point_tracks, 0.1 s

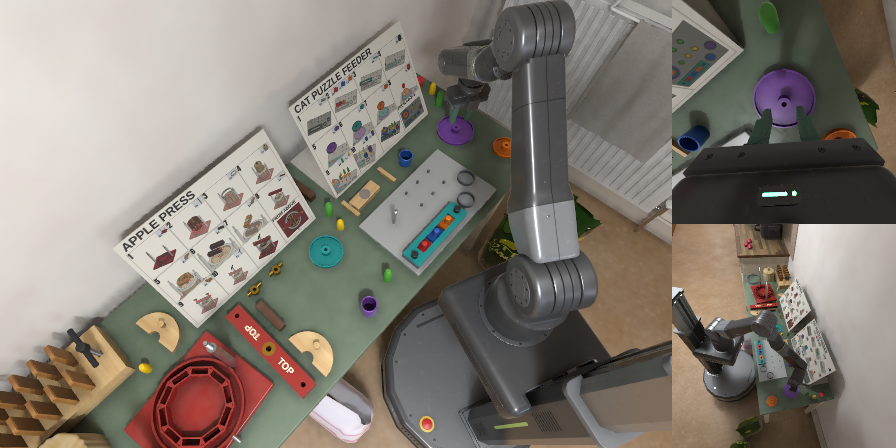R 364 -314 1274, 3 45 89, 96 -28 11, 34. Base. Camera 1068, -3 -45 -89
0: (468.3, 86.5, 1.167)
1: (449.8, 118.7, 1.271)
2: (466.9, 114.1, 1.277)
base: (0.000, 0.000, 0.000)

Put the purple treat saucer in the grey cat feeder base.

0: (466.5, 92.3, 1.186)
1: (448.4, 123.5, 1.290)
2: (465.2, 119.0, 1.296)
